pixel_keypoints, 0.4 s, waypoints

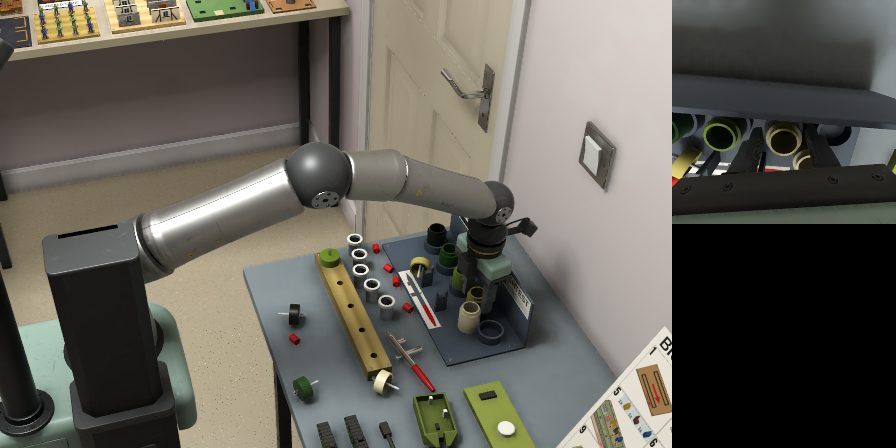R 265 137 1720, -1 77 63, 46 57 -68, 48. Base. Camera 1241, 1 -77 -63

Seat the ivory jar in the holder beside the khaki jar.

R647530496629585497649619497 B500500500
